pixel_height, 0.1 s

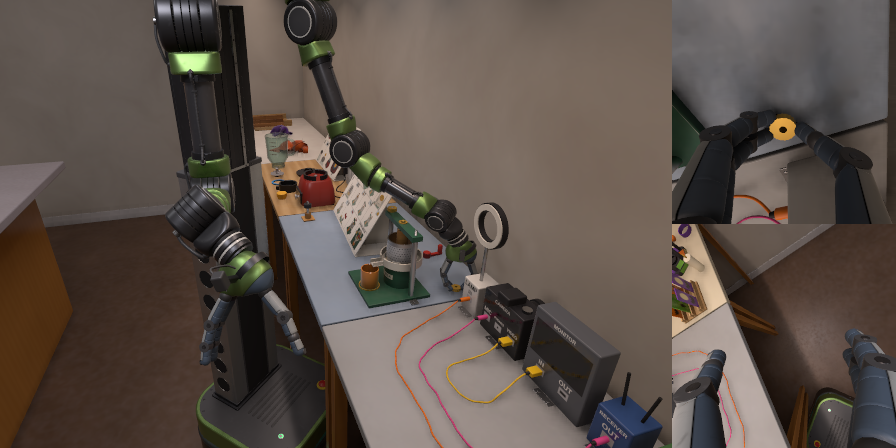R -132 454 500, 12 86 -50, -98 19 10, 126, tips 0 -75 146, 12 74 147, -12 74 147. L 371 726 1081, -2 100 -8, 98 0 -19, 21, tips 0 20 145, 12 -17 147, -12 -18 147. Base. Camera 745, 0 43 90, 100 0 0

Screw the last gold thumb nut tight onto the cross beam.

R251349292 L456274056499494500485t500488495i500508497m500511496 B500500500
